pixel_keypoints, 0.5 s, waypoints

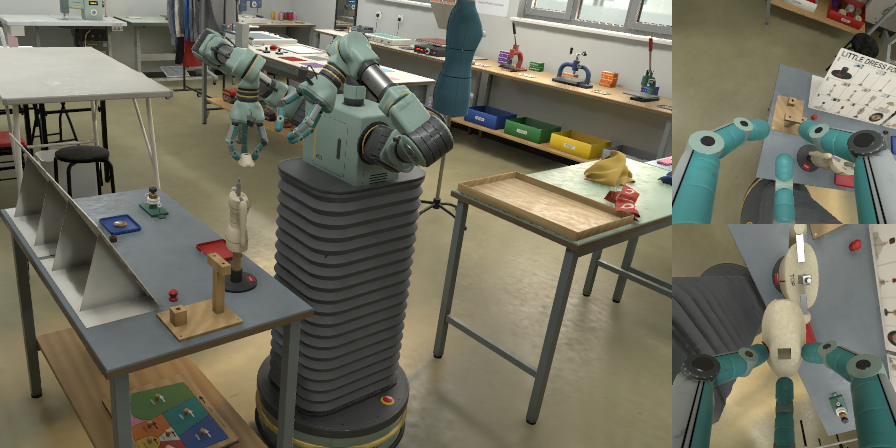R -248 -193 1772, -9 92 39, -96 -19 22, 34, tips 0 -25 147, 23 13 147, -20 12 146. L -108 -208 1478, -61 79 -4, -79 -61 1, 32, tips 0 24 146, 21 -12 146, -21 -12 146. Base. Camera 882, 8 -92 -38

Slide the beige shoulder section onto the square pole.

R419340487425406489411404485t500505498i492493496m504498498 L484302500442352500462375500t500501500i500501500m501500500 B500500500
